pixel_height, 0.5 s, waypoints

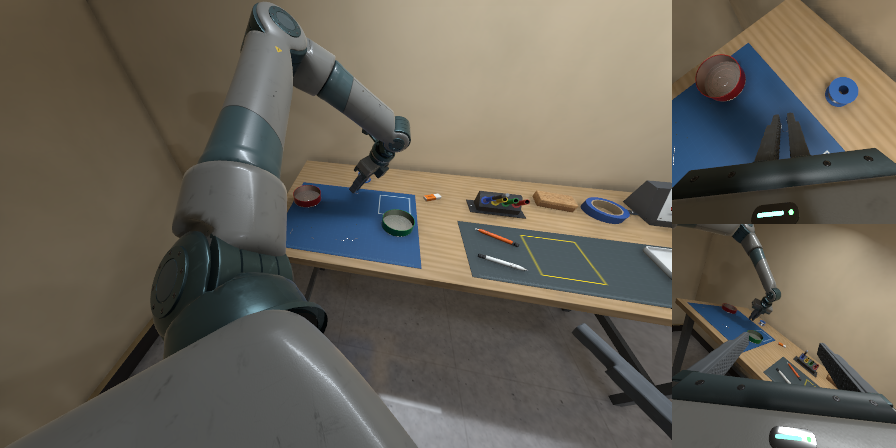R 374 269 118, -22 7 97, 90 -38 23, 128. L 68 471 673, -35 88 32, 68 0 73, 14. Camera 513, 0 70 72, 100 0 0

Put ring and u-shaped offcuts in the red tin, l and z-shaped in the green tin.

R644314244500500500500 L333180075496544497499
